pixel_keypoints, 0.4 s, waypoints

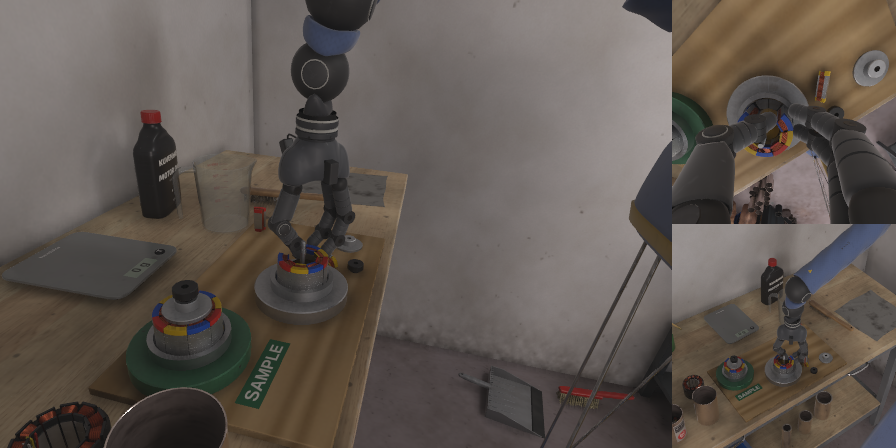R -42 32 643, -8 89 45, 81 -21 55, 17, tips 0 -21 176, 15 15 177, -15 22 178. Camera 399, 7 -90 -43

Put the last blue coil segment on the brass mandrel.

R477425501463534499485524503t500497500i500503500m500503500
